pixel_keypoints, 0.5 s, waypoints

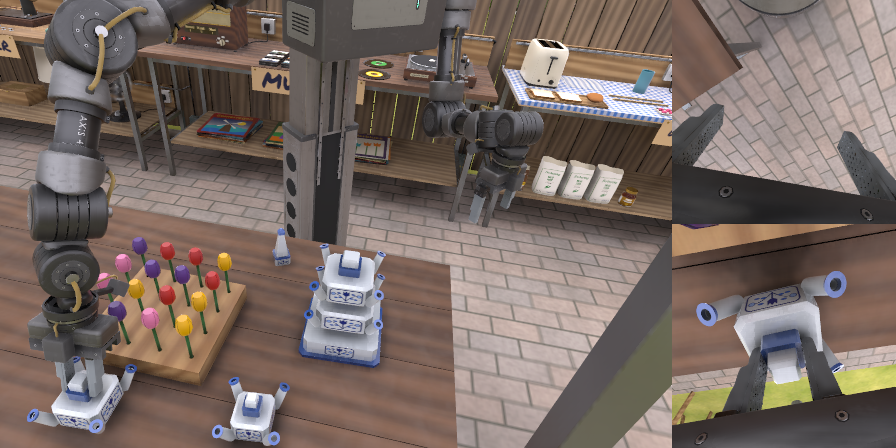R -399 252 649, -10 93 34, 99 13 -6, 34. L 374 -35 1001, -7 80 59, 82 -30 50, 110. Camera 691, 7 -81 -59

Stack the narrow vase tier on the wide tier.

R245563417242673420274674429 L667412501668466501635489501
